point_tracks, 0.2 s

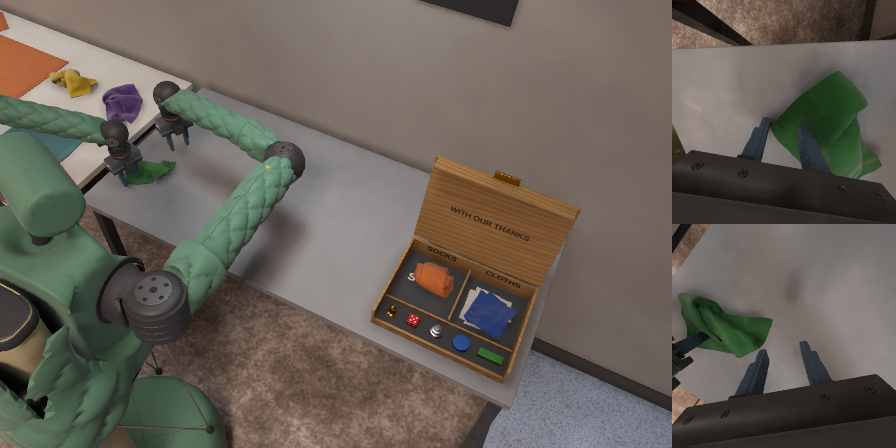R -537 -274 1942, -4 63 78, 82 -42 39, 43. L -707 -154 1951, -3 63 78, 68 -56 48, 38. Base. Camera 2258, 4 -63 -78
0: (171.7, 115.9, 1.849)
1: (169.6, 146.5, 1.930)
2: (186.7, 139.6, 1.955)
10: (120.4, 153.0, 1.857)
11: (136.7, 173.8, 1.965)
12: (122.4, 182.6, 1.937)
base: (0.000, 0.000, 0.000)

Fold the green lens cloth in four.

0: (171.7, 115.8, 1.849)
1: (169.6, 146.4, 1.930)
2: (186.7, 139.6, 1.955)
10: (120.5, 153.5, 1.859)
11: (136.1, 174.9, 1.965)
12: (122.9, 182.9, 1.940)
